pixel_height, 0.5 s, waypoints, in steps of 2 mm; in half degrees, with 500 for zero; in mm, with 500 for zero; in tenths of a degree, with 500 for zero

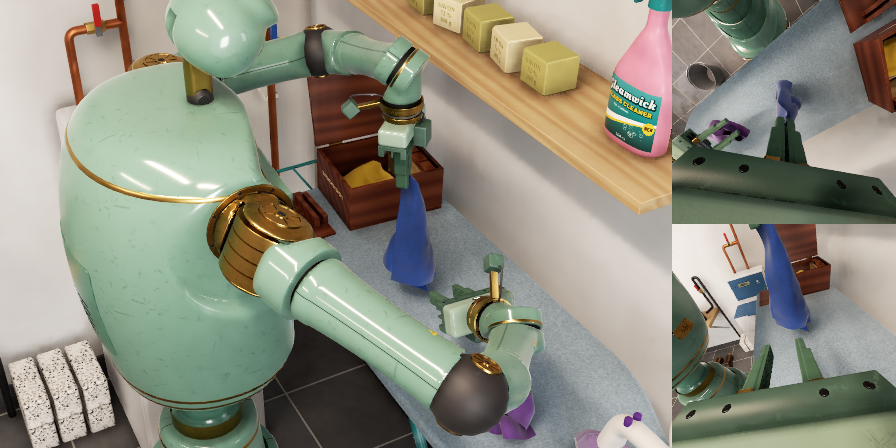R 170 998 1206, -37 37 85, 92 1 39, 32. L 104 871 1358, 5 100 0, 36 -2 93, 2. Base. Camera 2016, -1 58 82, 100 1 0

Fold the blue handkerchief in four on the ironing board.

R446294509 L401170582500529502498
